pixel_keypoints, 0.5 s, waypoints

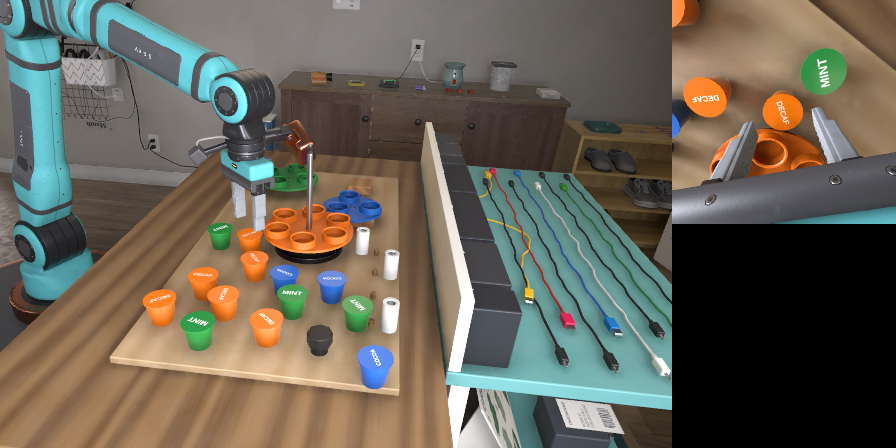R -162 -13 909, -4 89 45, -63 -37 69, 59. Camera 492, 4 -89 -45

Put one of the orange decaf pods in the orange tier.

R411423516
